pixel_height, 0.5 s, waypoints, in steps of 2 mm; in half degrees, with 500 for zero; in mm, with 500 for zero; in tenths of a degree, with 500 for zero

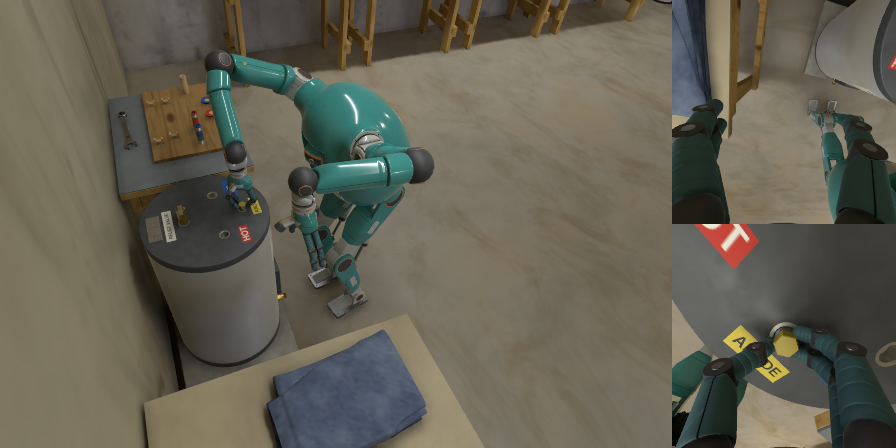R -300 1184 1205, -1 100 0, -97 0 25, 14, tips 0 -15 144, 12 18 146, -12 14 145. L -55 971 833, 0 100 0, -52 0 85, 126, tips 0 75 145, 12 -74 147, -12 -74 147. Base. Camera 2001, 2 73 69, 100 -3 0

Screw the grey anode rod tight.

R242204409499562500503t500498500i500502500m500502500 L304245515 B500500500
